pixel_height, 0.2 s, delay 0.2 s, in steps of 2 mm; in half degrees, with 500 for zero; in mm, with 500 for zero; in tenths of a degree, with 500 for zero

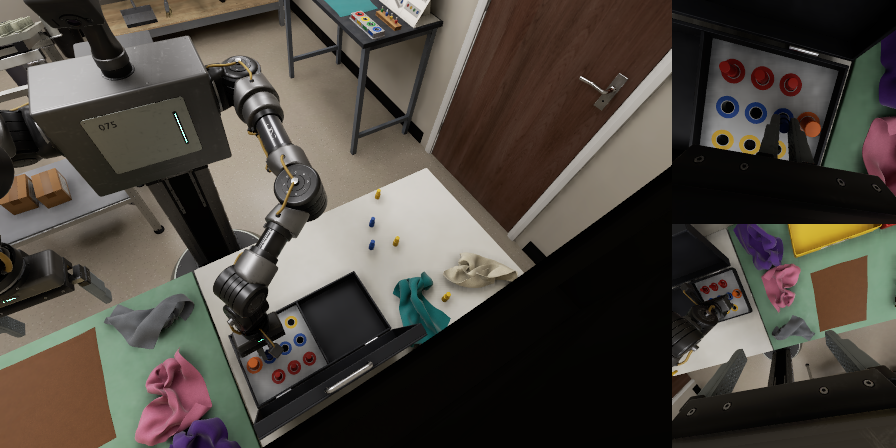R -393 532 175, 0 100 0, -89 0 -45, 110. L -132 928 207, 13 97 -22, -87 0 -50, 13. Base. Camera 1835, 4 84 55, 100 -5 0

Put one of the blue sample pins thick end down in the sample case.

R061310652 L267352449500500500497 B500500500
